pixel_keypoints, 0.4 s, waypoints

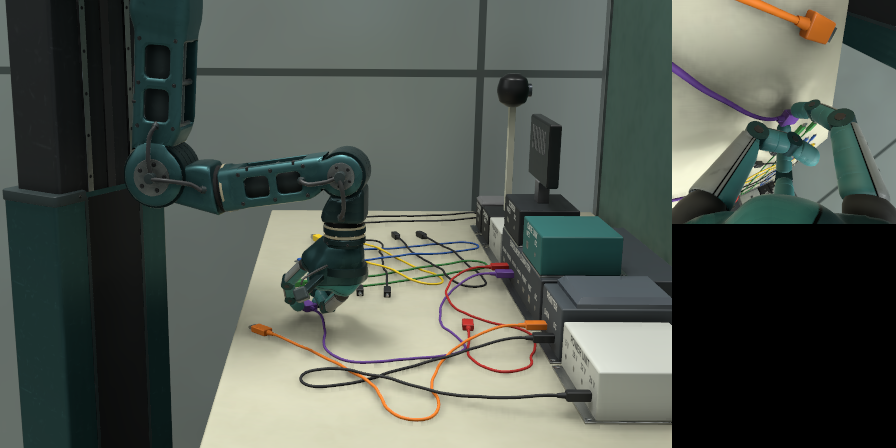R -37 126 1455, -33 61 72, -38 -78 49, 27, tips 0 29 106, 16 9 151, -16 9 151. Base. Camera 480, 1 -97 -23

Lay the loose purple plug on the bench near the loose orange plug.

R501567503479649505471623500t500500499i485491491m514491492 B500500500
